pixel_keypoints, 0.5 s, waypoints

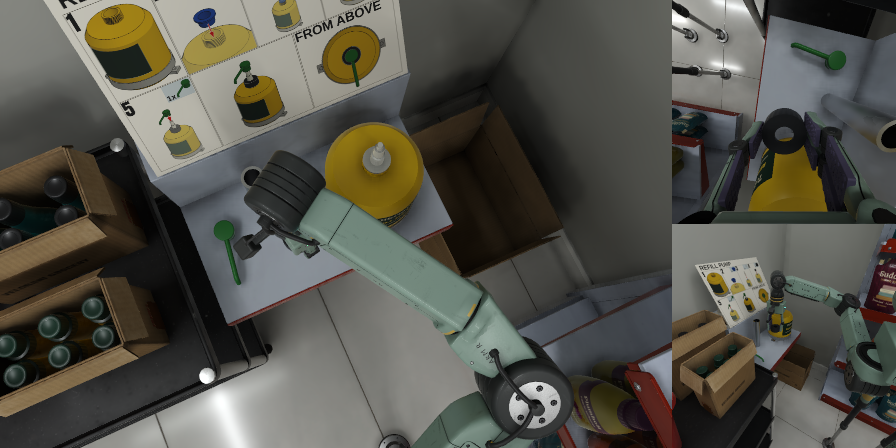R -57 15 860, -1 21 98, -58 -80 16, 50. Base. Camera 1005, 0 -20 -98

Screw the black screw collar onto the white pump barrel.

R488423415509471431471448423 B500500500
